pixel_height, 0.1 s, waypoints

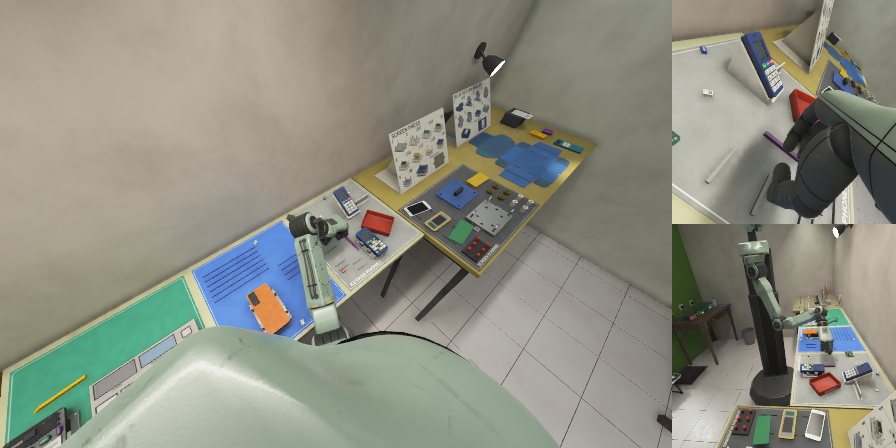R -10 748 522, 5 100 5, 71 -7 70, 8, tips 22 37 129, 24 75 131, 8 52 90, -13 48 80. Base. Head 40 52. Camera 805, 0 78 62, 100 0 0

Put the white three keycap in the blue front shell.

R302237049498482503501t501500500i500500500m500500500r500500499 B499500500 E499500
